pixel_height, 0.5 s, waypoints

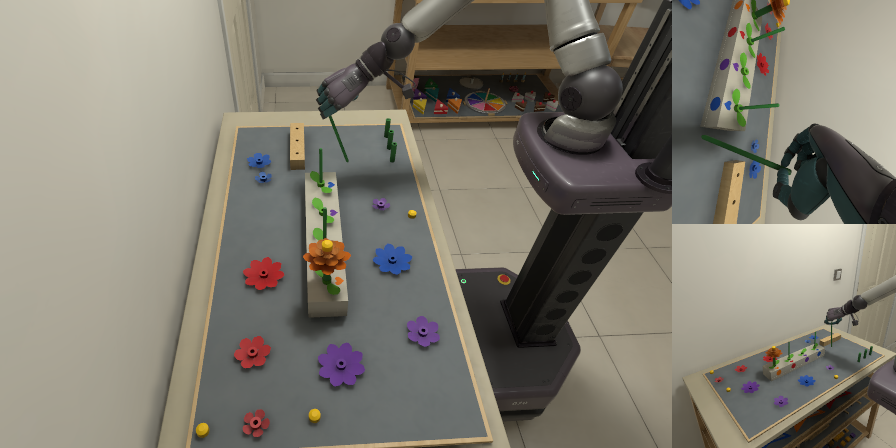R -12 619 979, -50 79 35, -58 0 -82, 0, tips 18 35 107, 19 53 108, 6 44 67, -10 42 60, -21 40 54. Base. Camera 819, 1 72 70, 100 -2 0

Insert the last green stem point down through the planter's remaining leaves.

R320130243541509554501t500502499i501497499m500500500r500500500l500500500 B500500500
